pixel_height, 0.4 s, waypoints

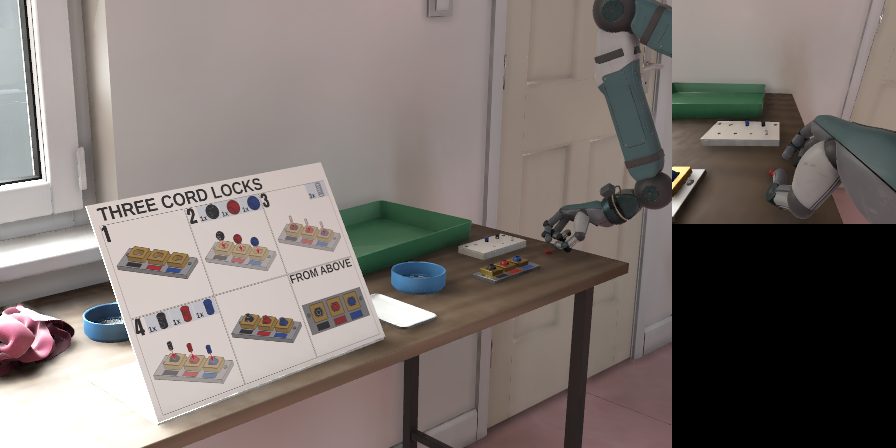R 444 549 1813, -63 76 -15, -35 -10 93, 8, tips 17 31 106, 18 63 108, 7 44 74. Base. Camera 563, 0 27 96, 100 0 0

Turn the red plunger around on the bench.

R550245016528468467501t500499500i500500500m500500499 B500500500
